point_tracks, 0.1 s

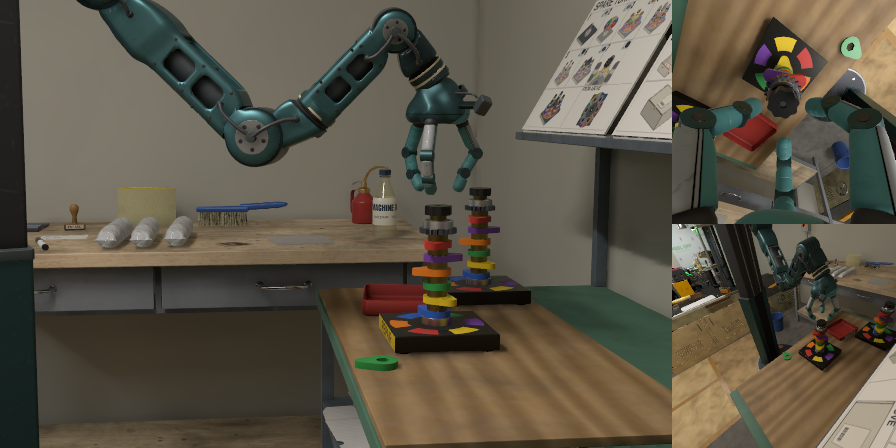R 156 -64 1367, -1 99 13, -98 2 -17, 53, tips 0 -35 152, 30 17 152, -30 17 152. Base. Camera 1250, 0 -99 -13
0: (436.8, 104.0, 1.352)
1: (457.8, 181.8, 1.373)
2: (412.6, 182.3, 1.361)
3: (0.000, -0.035, 0.152)
4: (0.030, 0.017, 0.152)
5: (-0.030, 0.017, 0.152)
base: (0.000, 0.000, 0.000)

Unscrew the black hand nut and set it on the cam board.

0: (436.8, 106.2, 1.350)
1: (458.4, 184.0, 1.371)
2: (412.8, 184.6, 1.361)
3: (0.000, -0.034, 0.152)
4: (0.030, 0.018, 0.152)
5: (-0.030, 0.018, 0.152)
